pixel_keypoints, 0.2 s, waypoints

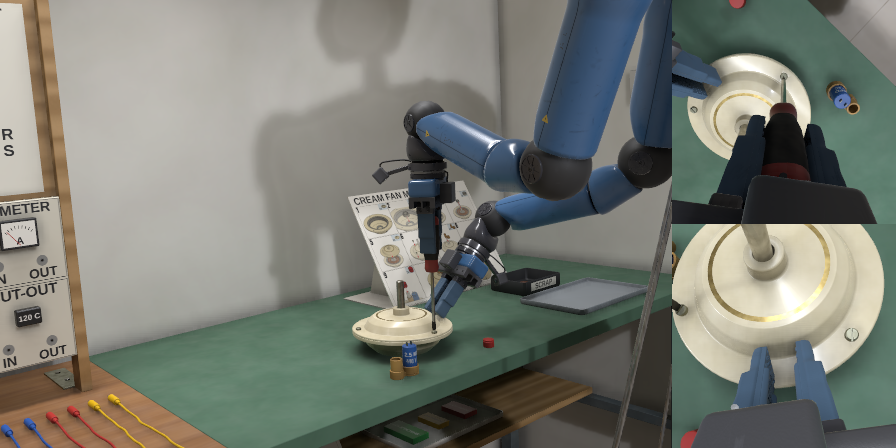R 202 170 1434, -55 81 -20, -46 -9 88, 20. L 173 38 1305, 6 99 14, -39 15 -91, 30. Base. Camera 438, -6 -99 -14

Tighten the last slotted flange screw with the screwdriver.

R630553500604629502594624498 L590427500594526510593523491 B500500500
